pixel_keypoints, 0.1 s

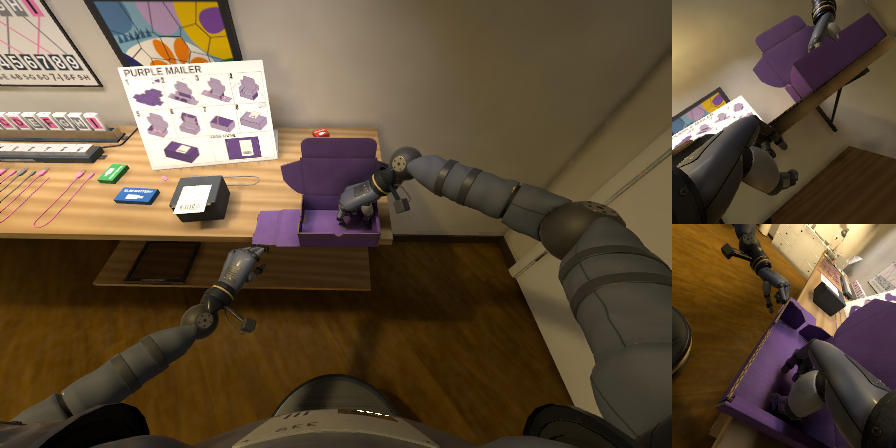R 47 -1 695, -1 61 79, -100 -1 0, 20, tips 15 23 124, 15 71 125, 7 44 75, -10 40 66, -22 39 60. L -203 98 713, 26 -10 96, -26 95 17, 20, tips 15 -22 125, 15 -71 126, 6 -43 74, -10 -40 66, -22 -39 60. Base. Head 0 52. Camera 1363, 0 -62 -79

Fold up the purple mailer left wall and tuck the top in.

R519461524526505519507505520t499491502i498514501m500500500r500500500l500500500 L398556468426550473428534476t500500500i500500500m500500500r500500499l500500500 E499500
